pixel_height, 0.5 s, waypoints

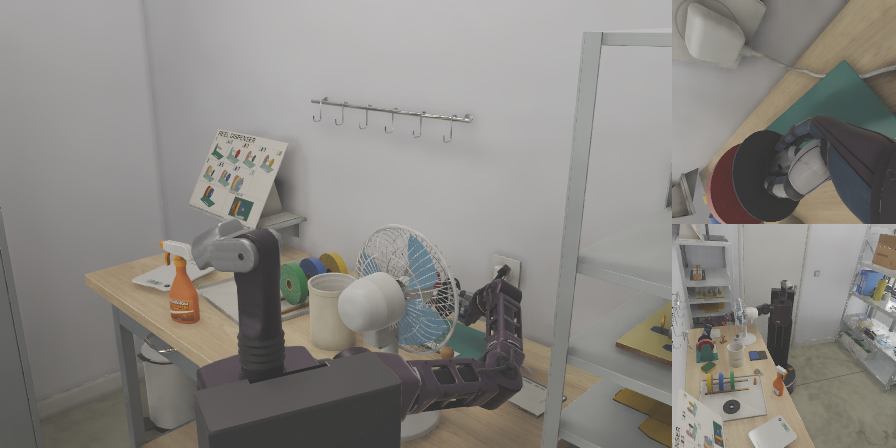R 281 670 1447, -68 1 73, 34 89 30, 31, tips 13 14 104, 20 58 105, 6 59 105, -9 36 47, -18 35 43. Base. Camera 783, 0 31 95, 100 1 0

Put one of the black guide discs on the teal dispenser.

R444296114498500502485t501513498i499494499m500494498r500499500l500500500 B500500500
